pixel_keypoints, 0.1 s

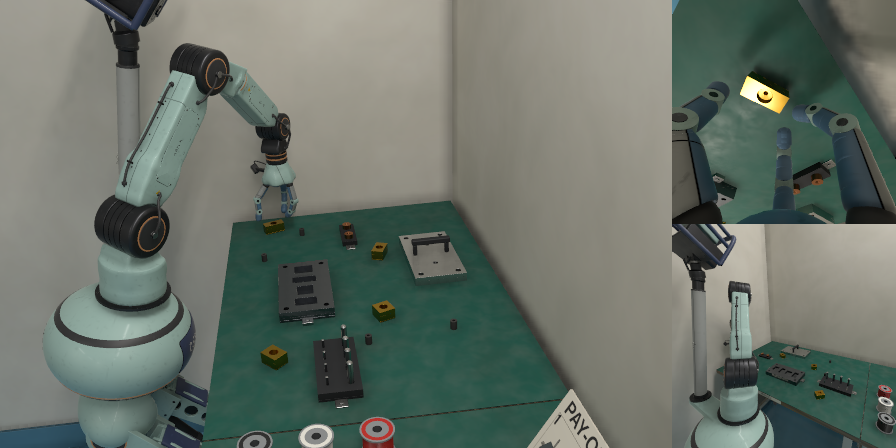R -152 -37 1900, 7 90 42, 92 -22 33, 56, tips 0 -70 147, 16 10 147, -16 10 147. Base. Camera 817, -7 -90 -42

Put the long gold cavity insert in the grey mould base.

R442423501434485502457477500t500501500i500500500m500500500 B500500500
